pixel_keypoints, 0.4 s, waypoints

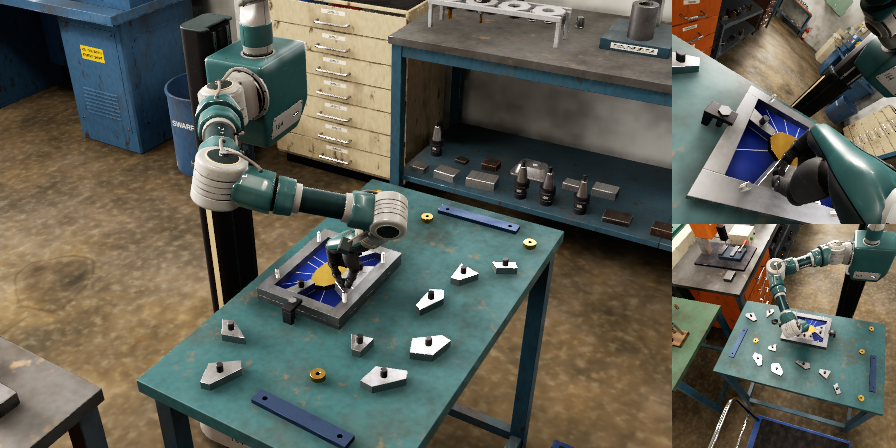R 16 116 1591, 2 84 54, -72 -37 59, 2, tips 15 35 125, 16 58 126, 7 45 63, -10 43 56, -22 42 51. Base. Camera 993, -3 -85 -53

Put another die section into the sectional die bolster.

R508497489514573489504565491t500497500i499503500m500500500r500500500l500500500 B500500500
